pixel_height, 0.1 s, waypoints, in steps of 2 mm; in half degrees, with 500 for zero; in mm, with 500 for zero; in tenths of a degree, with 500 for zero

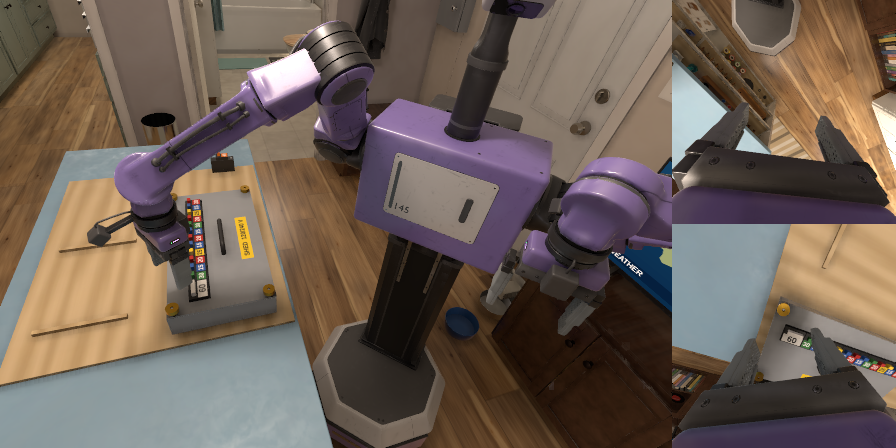R -267 549 463, -1 100 -1, -76 0 65, 73. L 331 428 326, 0 100 0, 89 0 -46, 94. Base. Camera 1562, 6 66 75, 100 -9 0

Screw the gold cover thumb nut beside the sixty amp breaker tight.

R190245525500500499521 L527307567500500500500 B500500500
